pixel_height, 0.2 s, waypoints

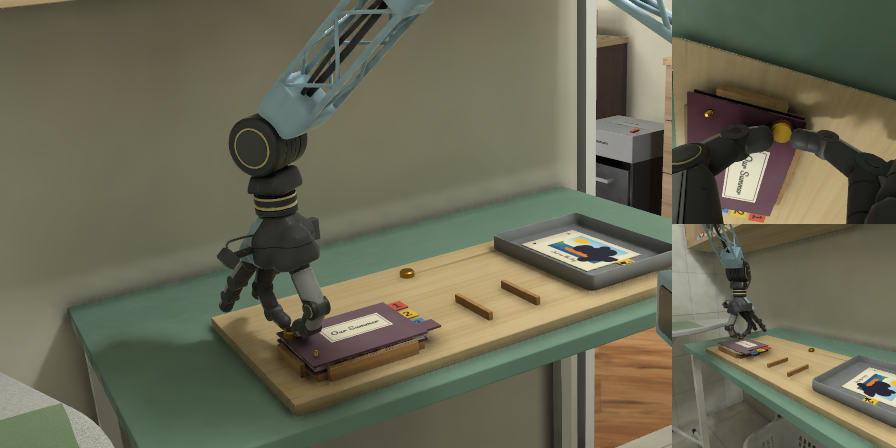R -111 518 1128, 1 100 0, -63 1 77, 16, tips 0 -23 158, 30 126 155, 0 17 161, -30 126 155. Camera 574, -3 31 95, 100 9 0

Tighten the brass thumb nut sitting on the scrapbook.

R290329054501553500486t500514492i500500500m500477486r500500500
